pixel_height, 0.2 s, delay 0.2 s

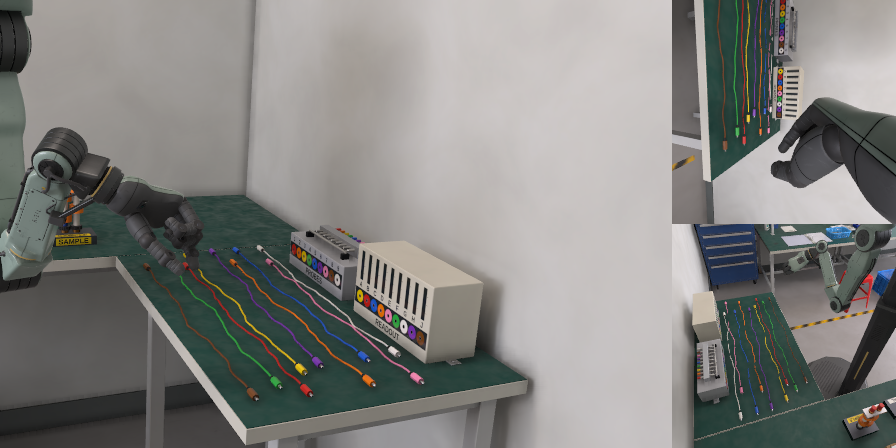R -219 429 1295, 63 67 -40, 54 0 84, 7, tips 19 37 149, 21 74 150, 8 53 89, -14 48 80. Base. Camera 663, 2 26 97, 100 -8 0

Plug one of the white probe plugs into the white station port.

R185263232500500500499t500500500i500500500m500500499r500500500 B575503554
